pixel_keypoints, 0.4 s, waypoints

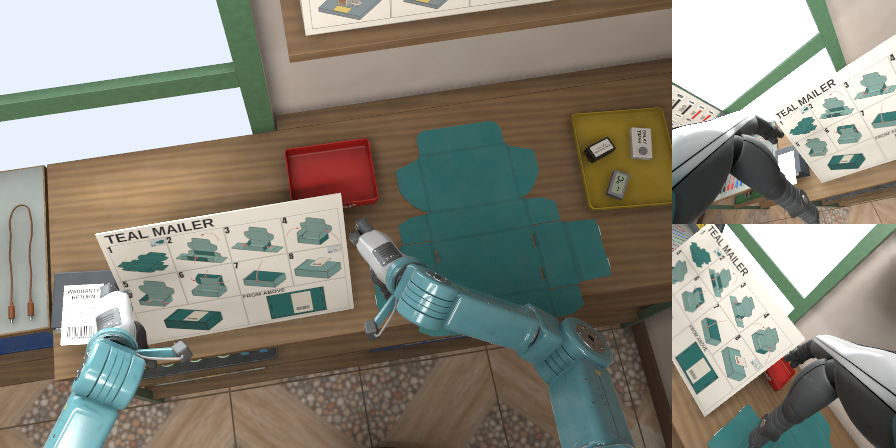R 61 68 1185, -2 25 97, -46 -86 21, 96, tips 15 -12 123, 21 106 124, 4 106 125. L -305 160 1078, 3 35 94, 46 83 -33, 96, tips 15 12 123, 21 -106 124, 4 -106 125. Base. Camera 2196, 0 -31 -95

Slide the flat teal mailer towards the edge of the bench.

R543535500553604500520514500 L278625499318703499290604499 B460418447
